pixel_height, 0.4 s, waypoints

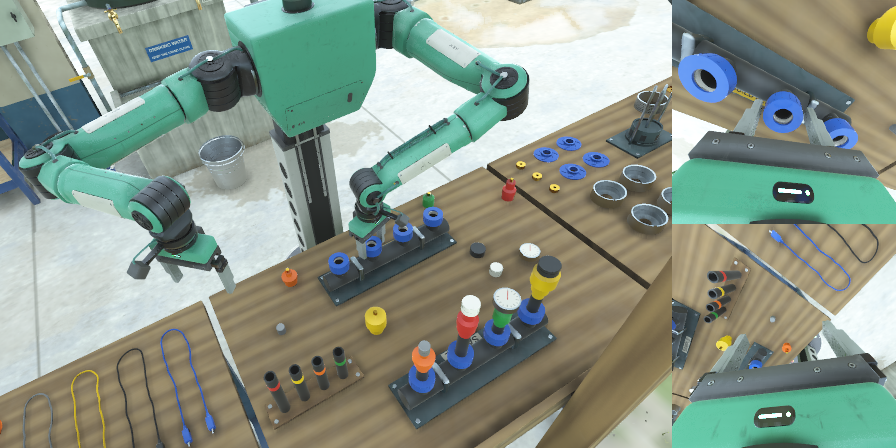R -333 663 507, 0 100 0, -96 0 29, 110. L 1 883 754, 0 100 0, -69 0 -72, 63. Base. Camera 983, -8 72 69, 99 11 0

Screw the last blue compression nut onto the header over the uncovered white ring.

R202280321500500500500 L371245100501404501500 B500500500
